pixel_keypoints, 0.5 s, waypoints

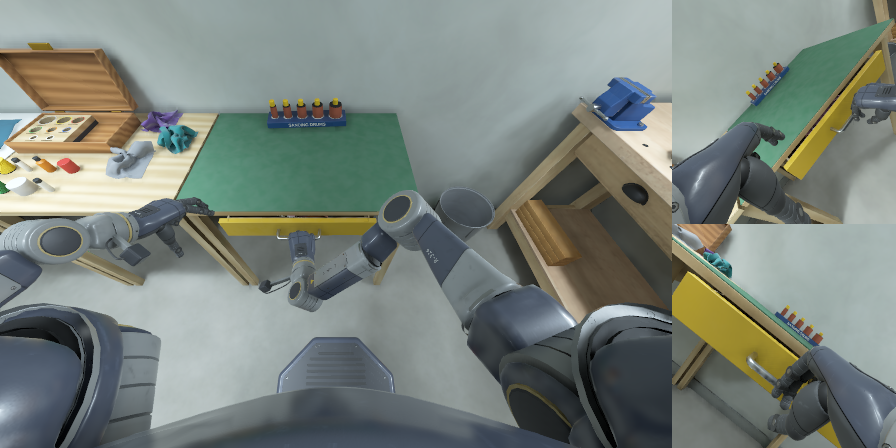R -125 59 745, -10 -1 99, -14 -99 -3, 14, tips 11 12 125, 22 45 123, 5 37 120, -10 40 64, -21 40 58. L -349 18 550, 6 41 91, -36 86 -36, 96, tips 15 12 123, 24 -106 124, 6 -106 125, -10 -40 66, -21 -39 60. Base. Head 0 56. Camera 1399, 0 -56 -83

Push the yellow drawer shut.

R459527509462532508461512507t500500500i500501500m501504502r500500500l500500500 L319475500t500499500i500500500m500500500r500500500l501500500 B500500500 E500500
